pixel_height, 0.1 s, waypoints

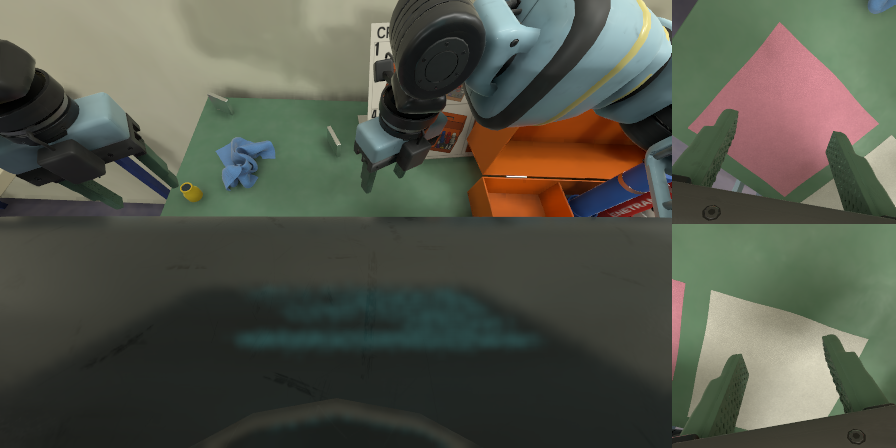R 84 326 234, -1 100 1, 88 1 47, 59. L -286 281 181, 0 100 -1, 89 0 46, 69. Base. Head 0 66. Camera 522, 0 91 41, 100 0 0

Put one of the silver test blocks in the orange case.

R382177197500500500500 L141188242501500501500 B500500606 E501499
